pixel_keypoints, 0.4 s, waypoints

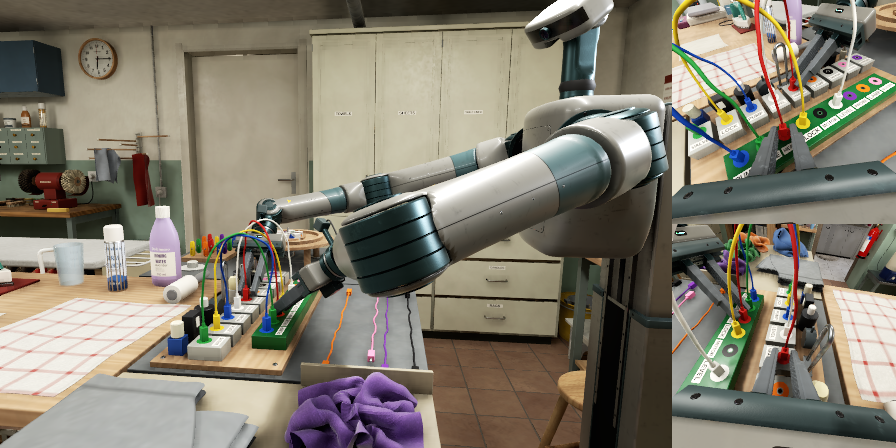R -217 162 1064, -10 74 -67, -99 -2 13, 22. L -118 180 949, -66 56 51, 53 -13 84, 22. Base. Camera 387, 0 -99 -16

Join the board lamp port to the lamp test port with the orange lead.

R438500537439559556422559556 L498545431476597438462605439 B500500500
